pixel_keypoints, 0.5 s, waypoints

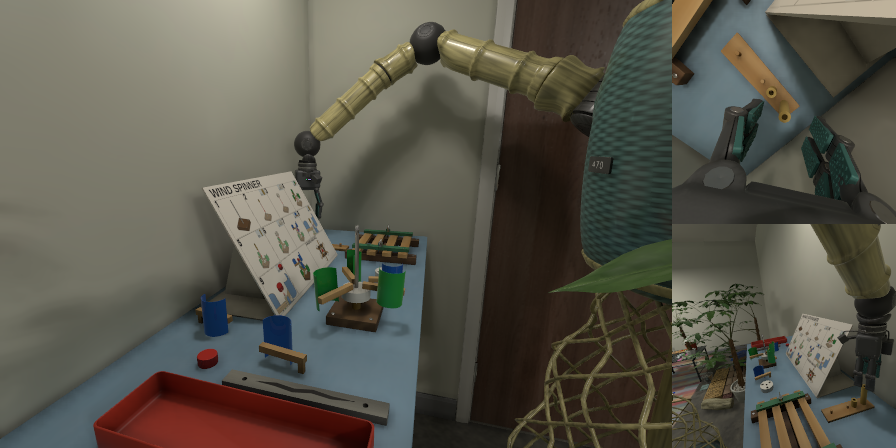R -99 -38 1130, -2 97 24, -97 4 -23, 62. Base. Camera 344, 0 -97 -23

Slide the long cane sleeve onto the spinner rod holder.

R471449504478500501464501508 B500500500
